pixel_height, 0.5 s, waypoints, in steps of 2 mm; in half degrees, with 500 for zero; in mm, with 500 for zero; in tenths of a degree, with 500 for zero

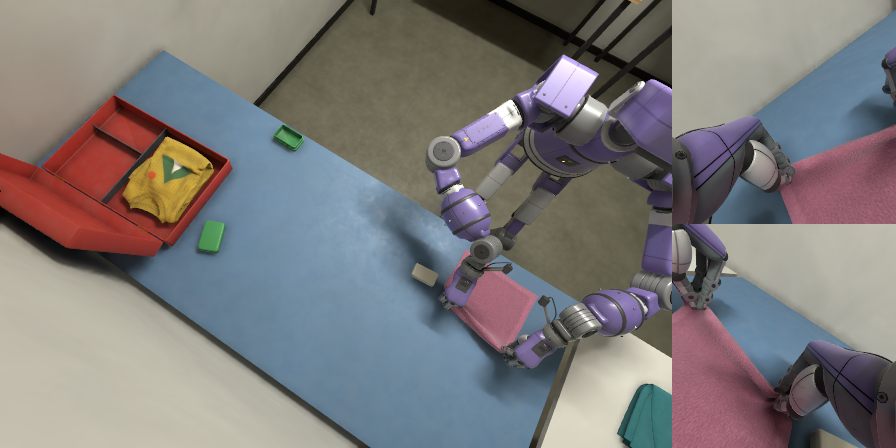R 441 1069 126, 3 99 -10, -52 -7 -85, 2, tips 14 35 125, 21 51 126, 4 53 125, -13 47 122. L 578 1045 -20, -13 99 -4, 68 12 72, 0, tips 12 -40 124, 21 -44 123, 2 -53 126, -13 -47 121. Base. Camera 1899, 7 94 32, 100 -8 0

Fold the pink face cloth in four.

R457295429485501512498t504534485i497479490m500491495 L515341443487499510501t506470485i497515492m502511494r500500500 B500500500
